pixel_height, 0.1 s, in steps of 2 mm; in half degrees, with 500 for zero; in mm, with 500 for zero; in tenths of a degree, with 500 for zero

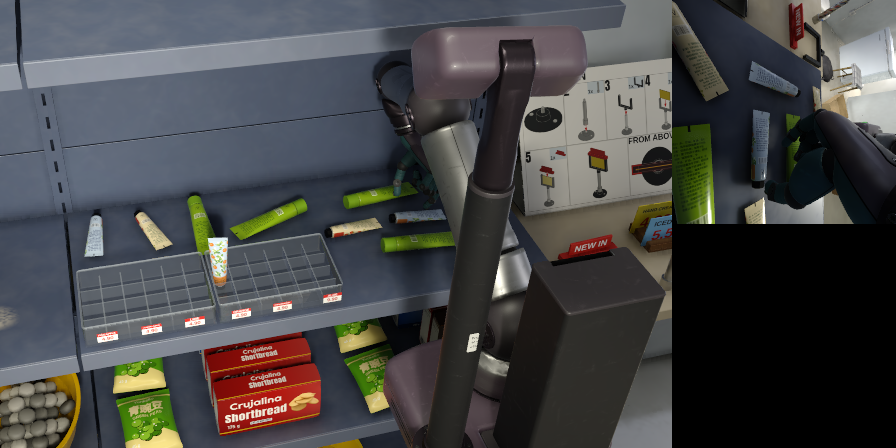R 199 1056 1431, -29 92 -26, 92 19 -35, 32, tips 15 14 124, 15 79 126, 7 43 74, -10 40 66, -21 39 60. Base. Camera 1967, 3 62 78, 100 -4 0

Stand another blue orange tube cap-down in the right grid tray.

R418195455481554499501t500500500i500500500m500500500r500500499l500500500 B500500500
